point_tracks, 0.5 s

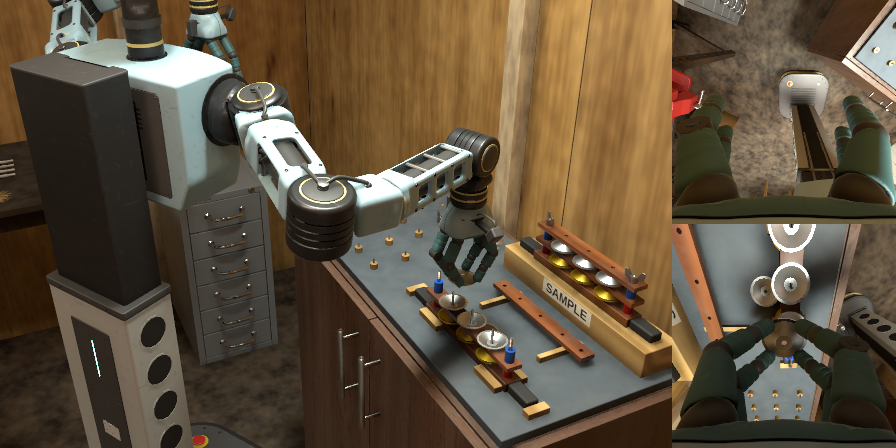R 216 81 1282, 2 87 49, -91 22 -34, 18, tips 19 -16 131, 19 18 130, -19 18 130, -19 -18 130. L -275 -332 1659, 2 88 48, 81 27 -52, 112, tips 19 66 131, 19 -66 131, -19 -66 131, -19 66 131. Base. Camera 831, -2 -88 -48
0: (466.5, 208.2, 1.223)
1: (471.7, 267.9, 1.288)
2: (452.5, 273.3, 1.275)
3: (0.019, -0.016, 0.131)
4: (0.019, 0.018, 0.130)
5: (-0.019, 0.018, 0.130)
6: (-0.019, -0.018, 0.130)
10: (204.1, 16.9, 1.602)
11: (231.9, 76.9, 1.625)
12: (188.6, 67.3, 1.694)
13: (0.019, 0.066, 0.131)
14: (0.019, -0.066, 0.131)
15: (-0.019, -0.066, 0.131)
16: (-0.019, 0.066, 0.131)
base: (0.000, 0.000, 0.000)

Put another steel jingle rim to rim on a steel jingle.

0: (499.1, 249.2, 1.143)
1: (499.4, 312.4, 1.205)
2: (487.0, 316.1, 1.197)
3: (0.019, -0.010, 0.129)
4: (0.019, 0.007, 0.127)
5: (-0.019, 0.008, 0.127)
6: (-0.019, -0.006, 0.126)
10: (204.1, 17.0, 1.602)
11: (232.0, 77.0, 1.625)
12: (188.7, 67.3, 1.694)
